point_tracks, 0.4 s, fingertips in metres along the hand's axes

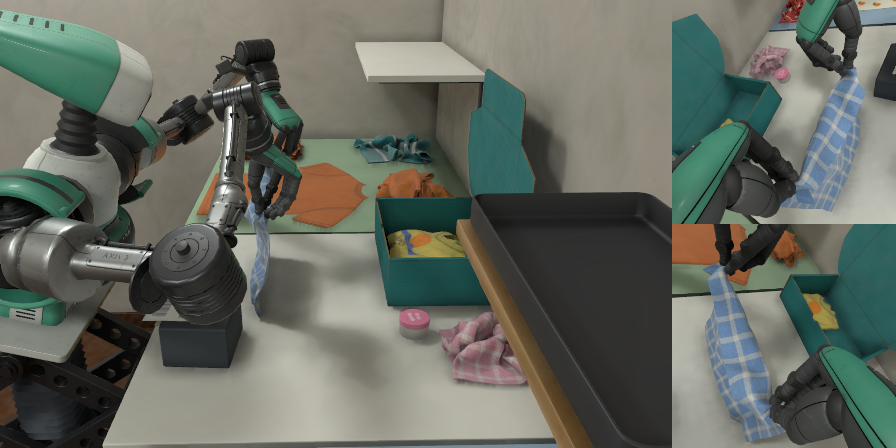R -128 -29 1120, -22 90 37, 74 -9 67, 0, tips 16 39 123, 22 49 125, 3 47 125, -12 47 121, -28 49 110. L -134 -131 1289, -22 90 38, -79 -39 48, 0, tips 13 -41 123, 22 -50 126, 6 -49 126, -13 -47 122, -28 -49 109. Base. Camera 1418, 0 -92 -40
0: (276.1, 143.1, 1.076)
1: (258.9, 207.2, 1.114)
2: (268.0, 206.4, 1.127)
3 thumb: (0.016, 0.039, 0.123)
4 index: (0.022, 0.049, 0.125)
5 middle: (0.003, 0.047, 0.125)
6 ring: (-0.012, 0.047, 0.121)
7 little: (-0.028, 0.049, 0.110)
10: (280.7, 102.5, 1.244)
11: (266.2, 157.5, 1.294)
12: (273.4, 160.9, 1.284)
13 thumb: (0.013, -0.041, 0.123)
14 index: (0.022, -0.050, 0.126)
15 middle: (0.006, -0.049, 0.126)
16 ring: (-0.013, -0.047, 0.122)
17 little: (-0.028, -0.049, 0.109)
base: (0.000, 0.000, 0.000)

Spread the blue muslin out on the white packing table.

0: (293.1, 153.2, 1.086)
1: (277.4, 216.9, 1.124)
2: (286.3, 215.7, 1.137)
3 thumb: (0.020, 0.073, 0.105)
4 index: (0.018, 0.026, 0.114)
5 middle: (0.005, 0.037, 0.119)
6 ring: (-0.013, 0.047, 0.121)
7 little: (-0.028, 0.050, 0.109)
10: (295.2, 111.6, 1.252)
11: (281.8, 166.2, 1.303)
12: (289.2, 169.5, 1.293)
13 thumb: (0.020, -0.076, 0.104)
14 index: (0.018, -0.026, 0.114)
15 middle: (0.005, -0.037, 0.119)
